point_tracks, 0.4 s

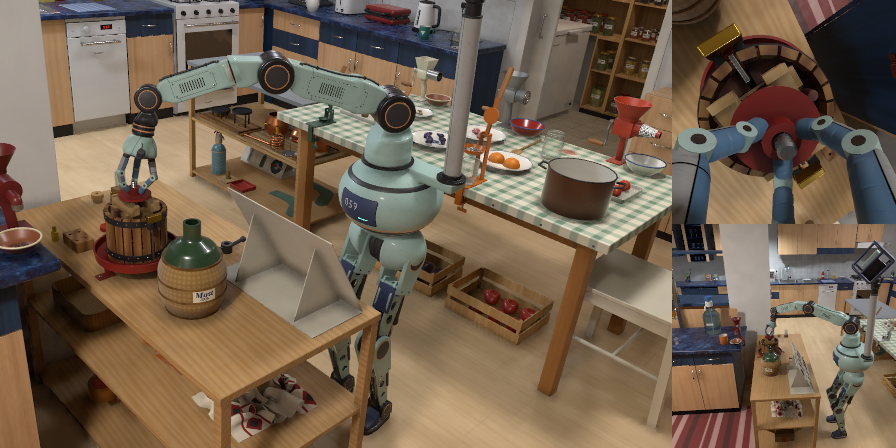R -565 -104 1841, -23 94 24, -95 -28 16, 26, tips 0 -24 146, 18 9 146, -17 9 146. Base. Camera 1021, 8 -89 -44
0: (139.8, 144.2, 1.812)
1: (140.3, 188.2, 1.837)
2: (125.4, 183.7, 1.845)
3: (0.000, -0.024, 0.146)
4: (0.018, 0.009, 0.146)
5: (-0.017, 0.009, 0.146)
base: (0.000, 0.000, 0.000)

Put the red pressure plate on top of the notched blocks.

0: (140.1, 147.4, 1.817)
1: (138.1, 190.5, 1.843)
2: (127.9, 187.5, 1.848)
3: (0.000, -0.005, 0.137)
4: (0.000, -0.005, 0.135)
5: (-0.001, -0.003, 0.135)
